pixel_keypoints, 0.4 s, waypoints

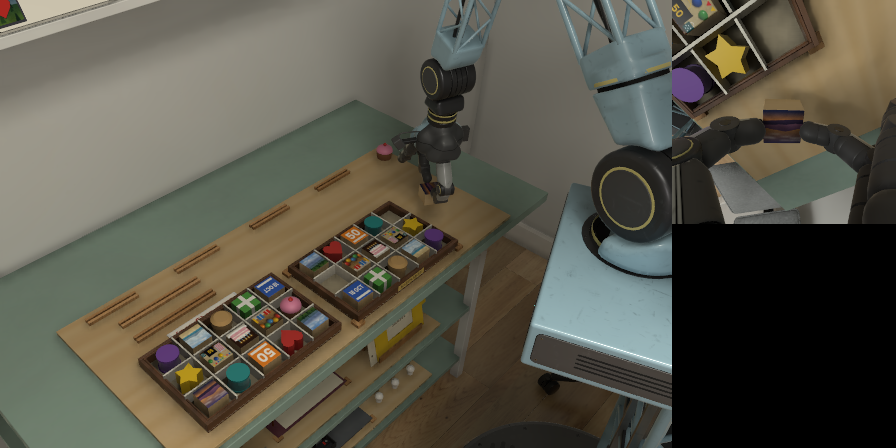R 209 -80 1540, -3 74 67, -24 -65 72, 34, tips 0 -31 158, 30 114 166, 0 26 160, -30 112 167. Base. Camera 987, 2 -78 -63

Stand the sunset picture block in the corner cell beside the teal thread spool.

R591376491591451496574436486t500502499i500505496m500498499r500503497 B500500500
